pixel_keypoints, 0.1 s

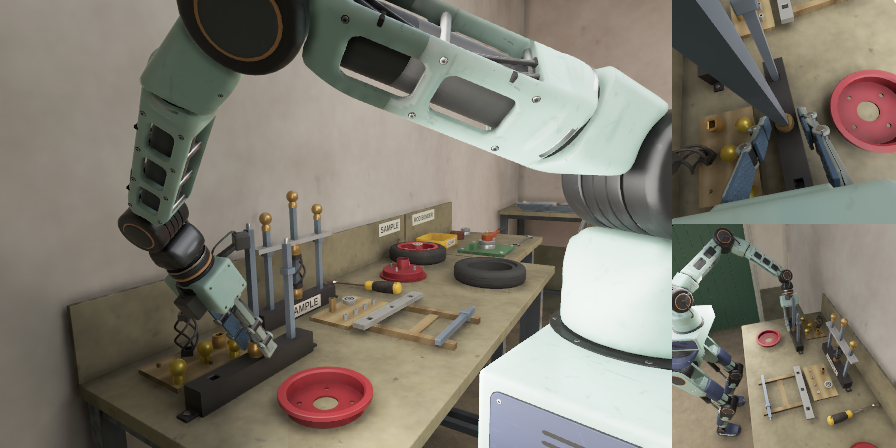R -140 198 735, 36 73 58, 82 5 -57, 46. Base. Camera 369, -3 -99 -15

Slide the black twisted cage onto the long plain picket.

R369599473393662476421674477 B500500500
